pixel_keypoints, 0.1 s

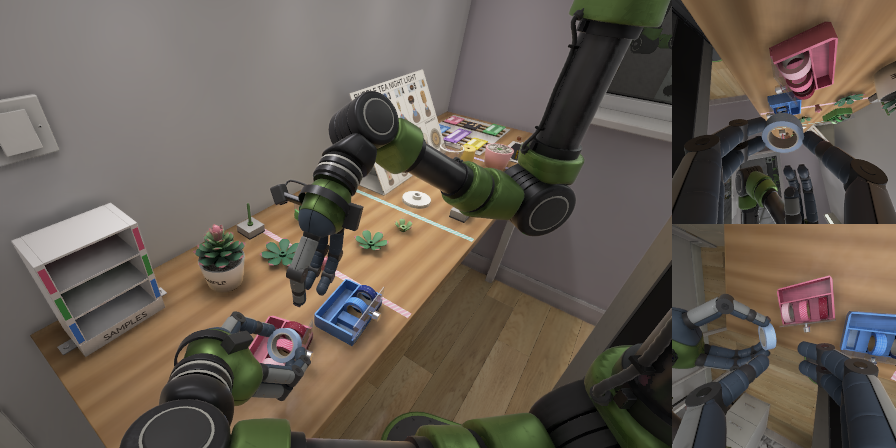R -38 88 507, -22 93 30, 36 -21 91, 31, tips 0 -25 145, 12 23 146, -12 23 147. L -76 165 497, 40 11 91, -71 -59 39, 38, tips 0 28 145, 12 -27 146, -12 -27 146. Base. Camera 1354, 4 -81 -58

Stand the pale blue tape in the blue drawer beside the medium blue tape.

R513475517474605476490593489t500500500i500501500m500501500 L399725496448654487470686503t500489498i500509499m500509498 B500500500
